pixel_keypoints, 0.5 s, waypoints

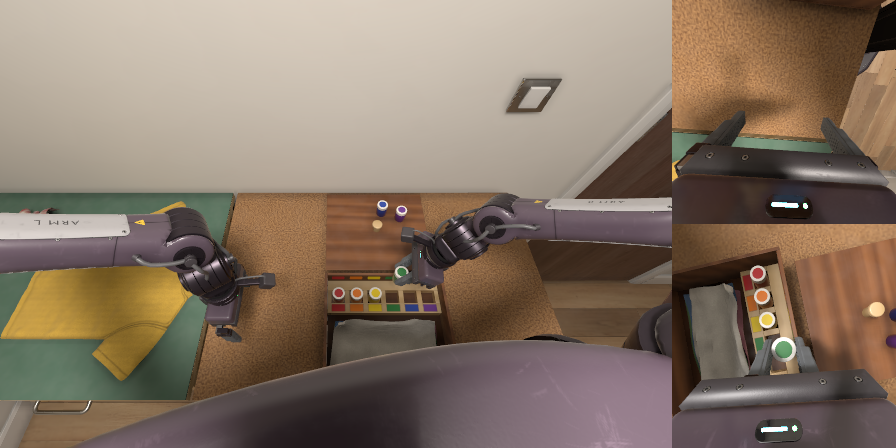R 156 120 738, -42 45 78, 12 -83 54, 31. L -209 187 668, 0 54 84, 0 84 -54, 110. Base. Camera 799, 0 -54 -84

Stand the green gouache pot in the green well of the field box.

R590571545559611538557585532 B500500500
